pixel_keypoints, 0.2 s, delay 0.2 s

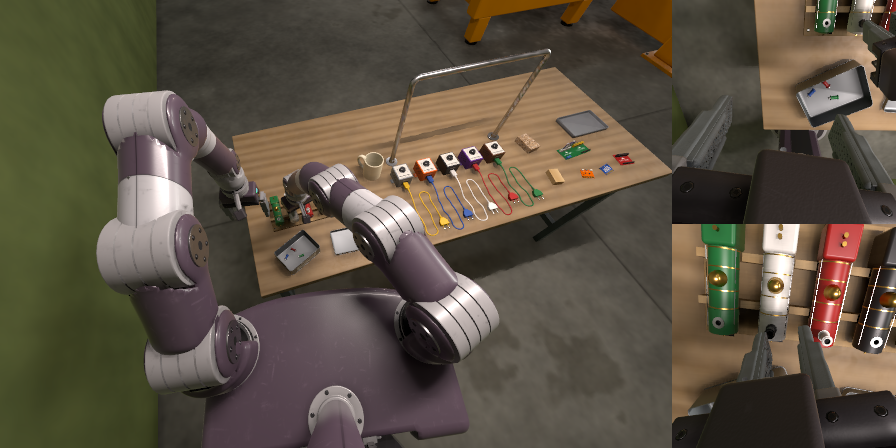R -145 -53 1016, -13 30 95, 82 -50 27, 28. L -262 -34 833, 0 48 88, 99 -11 6, 94. Camera 957, 0 -47 -88

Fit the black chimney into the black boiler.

R456460499451484499462474500 L401448500432479500394485500
